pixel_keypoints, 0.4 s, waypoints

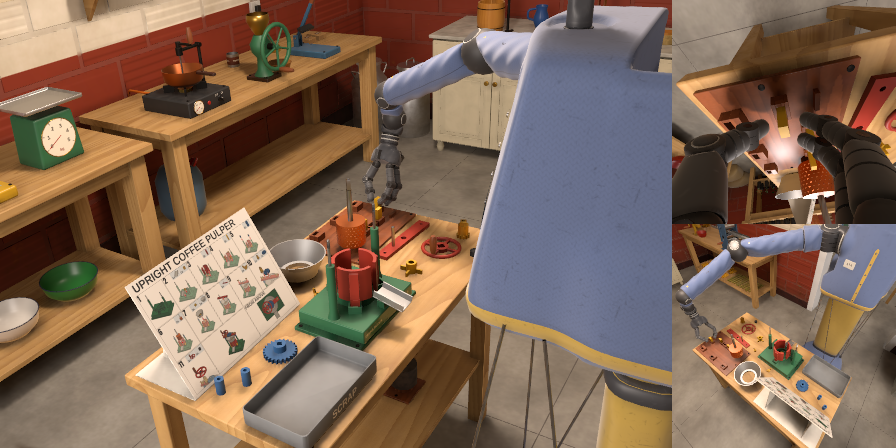R 138 -88 2274, -20 98 7, 67 19 -72, 38, tips 0 -31 177, 15 30 178, -15 30 178. Base. Camera 1057, -6 -88 -47

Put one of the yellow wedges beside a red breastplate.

R545405486537454503546463494t500500500i500501500m500500500 B500500500
